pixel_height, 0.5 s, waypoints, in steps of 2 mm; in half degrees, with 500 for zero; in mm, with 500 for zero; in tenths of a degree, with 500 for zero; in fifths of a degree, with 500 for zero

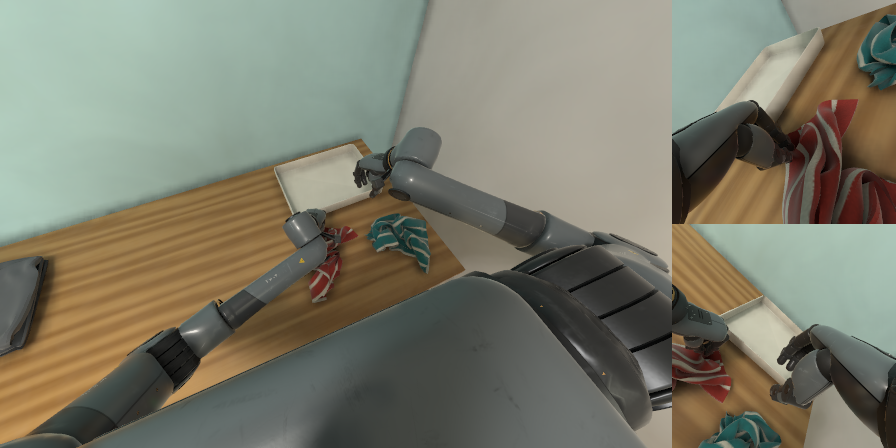R 89 487 426, 0 100 -1, -54 0 84, 32, tips 17 22 123, 26 71 125, 6 71 125, -15 71 121. L -56 659 379, 0 100 0, -11 0 -99, 0, tips 14 -40 124, 24 -51 125, 6 -51 125, -13 -47 121. Base. Head -22 58. Camera 1487, 0 85 53, 100 0 0

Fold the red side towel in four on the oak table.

R366187500500500500499t500499500i500501500m500500500r500502500 L313225434500500500500t510457476i498526486m500513493r500500500 B500500500 E501500
